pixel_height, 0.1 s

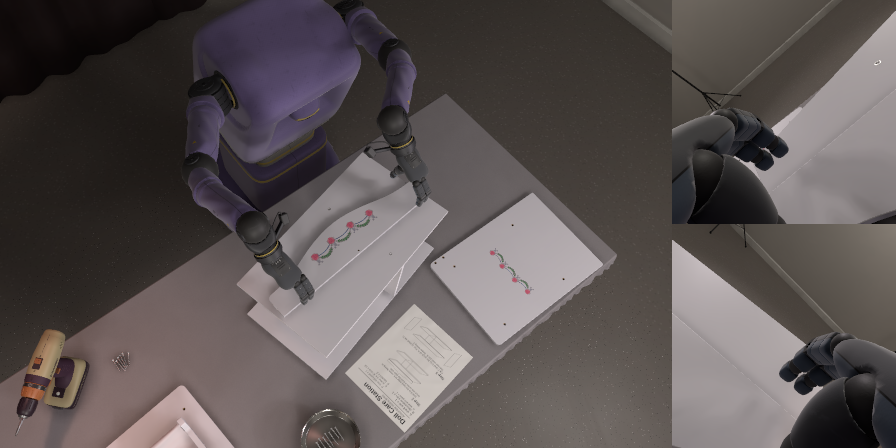R -77 1356 524, 1 100 -1, 68 -1 -73, 83, tips 17 -11 104, 26 91 107, 7 91 107. L 210 1355 789, -1 100 0, -69 -1 73, 83, tips 17 11 104, 26 -91 107, 7 -91 107. Camera 1641, 2 89 45, 100 -2 0

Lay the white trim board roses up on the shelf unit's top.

R282267322500500500500t500499500i500501500m500502500 L403169322t500501500i500499500m500498500
